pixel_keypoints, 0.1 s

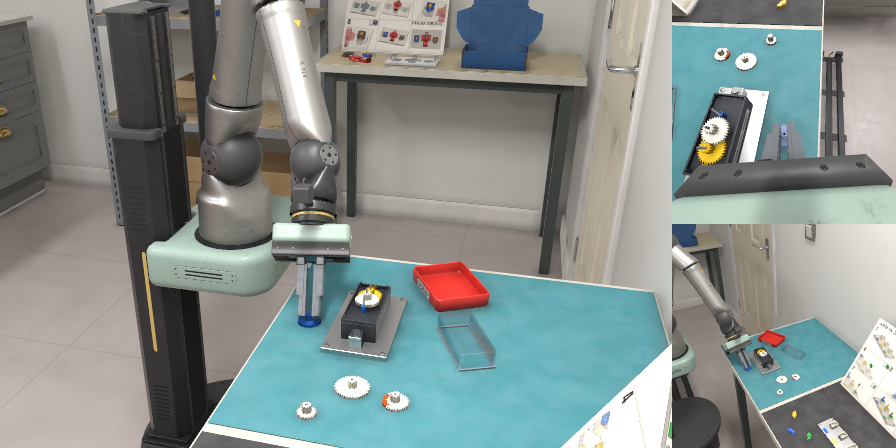R -38 120 1001, -3 96 -28, -100 -2 5, 8. Camera 1340, 0 -91 -41

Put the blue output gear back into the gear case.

R476496496479618497466617496
